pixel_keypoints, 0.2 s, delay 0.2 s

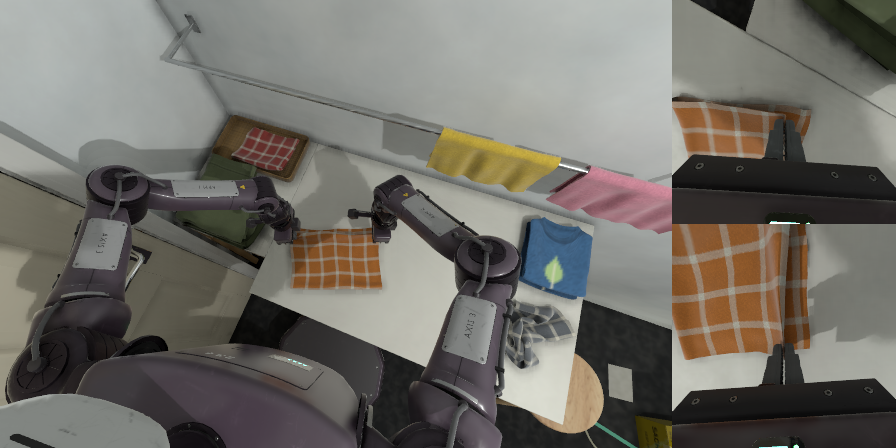R 128 34 976, -4 38 93, 0 -93 38, 3. L -142 38 999, 13 36 92, 0 -93 37, 2. Base. Camera 988, -9 -32 -94

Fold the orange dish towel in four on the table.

R544484534538512528537498532 L448486533458501531457513527 B500500500
